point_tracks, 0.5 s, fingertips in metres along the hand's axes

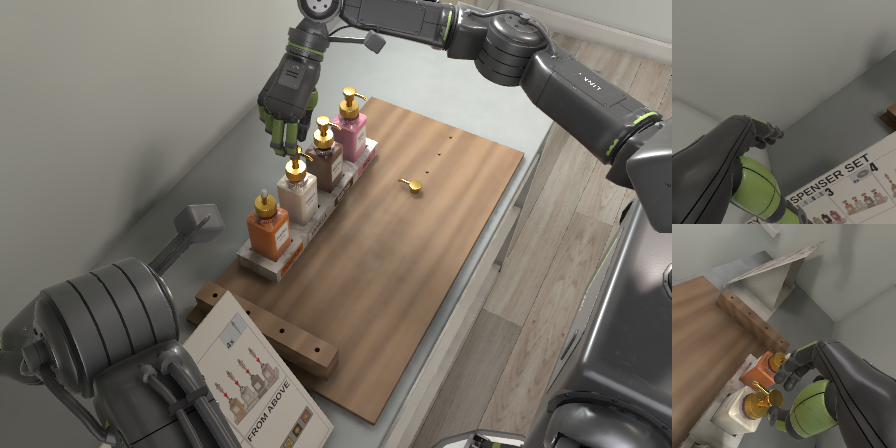R -66 -134 1010, -5 63 77, -44 68 -59, 25, tips 15 27 125, 24 68 125, 6 67 125, -10 40 66, -21 39 59. L -212 129 551, 1 62 78, 86 39 -32, 96, tips 15 12 123, 21 -106 124, 4 -106 125, -13 -107 122, -28 -104 102. Base. Camera 920, -1 -63 -78
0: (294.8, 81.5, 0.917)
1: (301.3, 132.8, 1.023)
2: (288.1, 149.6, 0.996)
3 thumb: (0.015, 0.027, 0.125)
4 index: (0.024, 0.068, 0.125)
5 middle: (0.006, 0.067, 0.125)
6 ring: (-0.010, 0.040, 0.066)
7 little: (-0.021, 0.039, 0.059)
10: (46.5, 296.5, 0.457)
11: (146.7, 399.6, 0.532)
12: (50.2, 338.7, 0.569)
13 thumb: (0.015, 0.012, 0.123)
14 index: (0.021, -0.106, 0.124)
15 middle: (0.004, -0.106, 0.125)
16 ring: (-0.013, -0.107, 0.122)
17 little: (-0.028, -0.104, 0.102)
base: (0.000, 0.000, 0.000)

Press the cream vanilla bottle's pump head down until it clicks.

0: (285.9, 76.9, 0.916)
1: (295.2, 131.4, 1.017)
2: (287.1, 142.0, 1.002)
3 thumb: (0.015, 0.036, 0.125)
4 index: (0.024, 0.059, 0.125)
5 middle: (0.006, 0.057, 0.125)
7 little: (-0.021, 0.039, 0.060)
10: (45.3, 297.6, 0.457)
11: (145.8, 400.4, 0.532)
12: (49.4, 339.5, 0.569)
